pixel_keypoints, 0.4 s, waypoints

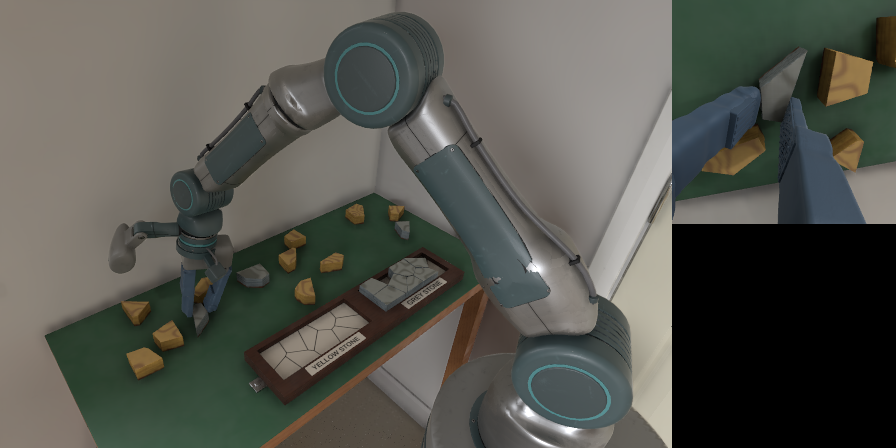R -271 155 846, -22 85 48, -89 2 -45, 23. Base. Camera 643, 5 -83 -55

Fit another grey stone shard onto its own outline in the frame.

R380508487383588487364589491 B500500500
